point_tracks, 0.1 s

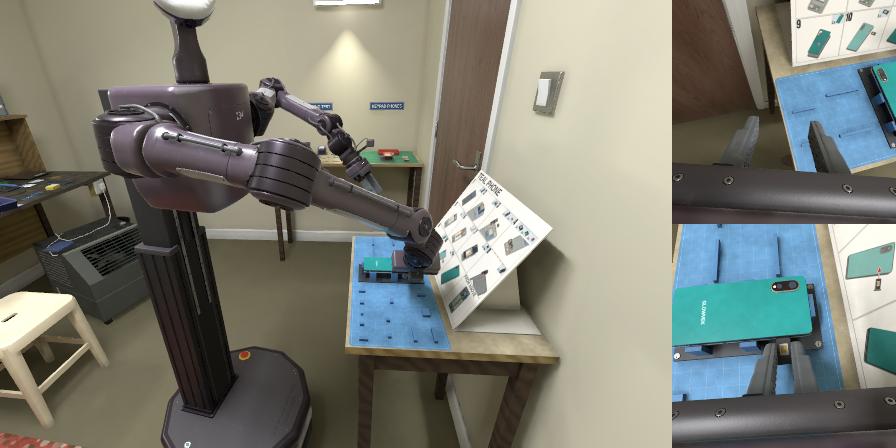R 201 137 873, 7 43 90, 100 2 -8, 14. L 140 -113 1119, 61 79 10, -37 39 -84, 50. Base. Camera 535, -2 -91 -42
0: (415.7, 258.9, 0.765)
1: (402.4, 273.0, 0.875)
2: (415.1, 273.4, 0.872)
10: (354.3, 163.0, 1.107)
11: (372.2, 193.9, 1.089)
12: (377.6, 187.7, 1.148)
base: (0.000, 0.000, 0.000)

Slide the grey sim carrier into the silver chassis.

0: (415.4, 258.3, 0.765)
1: (402.8, 272.5, 0.875)
2: (414.1, 272.9, 0.872)
